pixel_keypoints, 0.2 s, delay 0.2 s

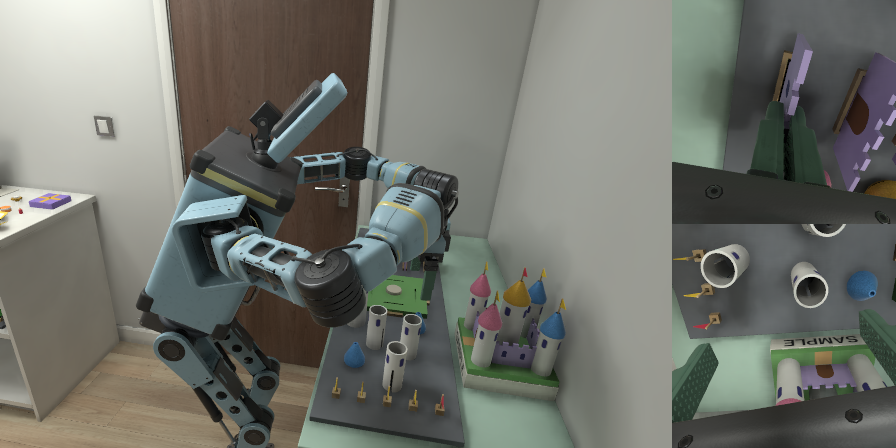R 185 121 899, -6 91 40, 0 -41 91, 110. L 315 92 1406, -5 91 40, -99 -11 12, 3. Base. Camera 1570, 5 -92 -40

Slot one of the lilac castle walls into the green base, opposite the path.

R591506499 L593497442586547443590548444 B500500500
